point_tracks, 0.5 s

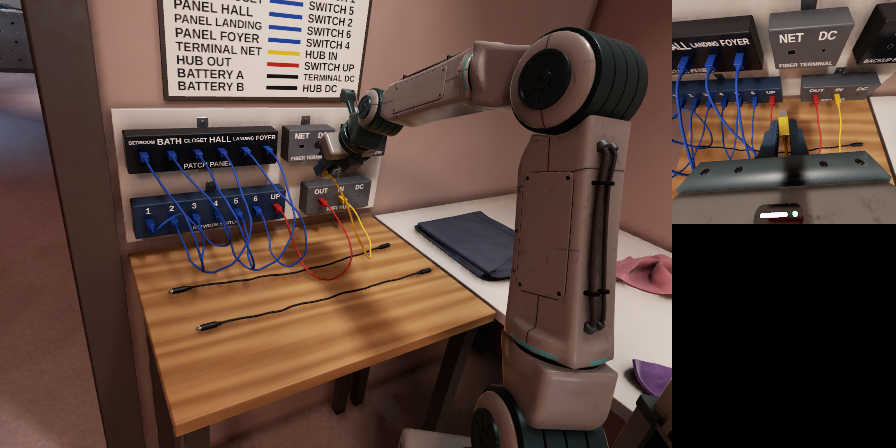R -26 -118 921, -48 33 81, 82 -16 55, 14. Base. Camera 555, 11 -89 -45
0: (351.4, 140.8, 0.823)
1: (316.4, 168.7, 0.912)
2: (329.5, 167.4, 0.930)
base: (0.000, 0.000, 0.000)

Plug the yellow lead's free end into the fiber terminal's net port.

0: (334.8, 122.4, 0.875)
1: (307.8, 149.8, 0.971)
2: (315.6, 149.4, 0.981)
